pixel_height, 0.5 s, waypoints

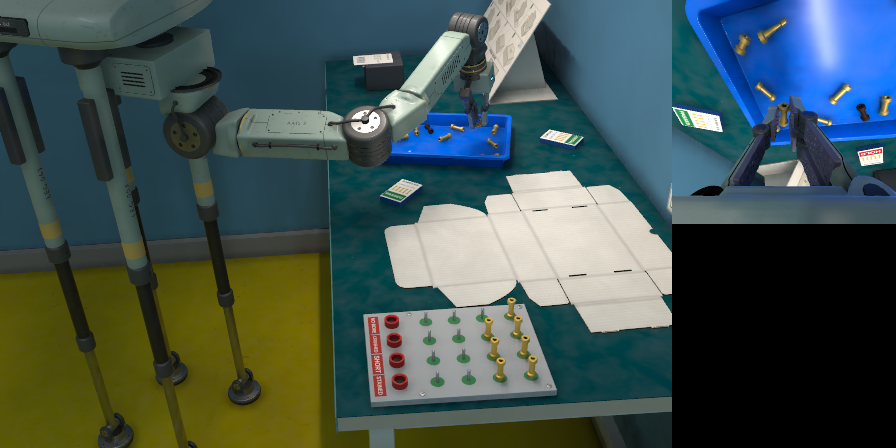R 294 761 1669, 17 96 23, -91 6 41, 13. Base. Camera 839, -3 53 85, 100 7 0

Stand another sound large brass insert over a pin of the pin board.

R479135118453506501495 B500500500
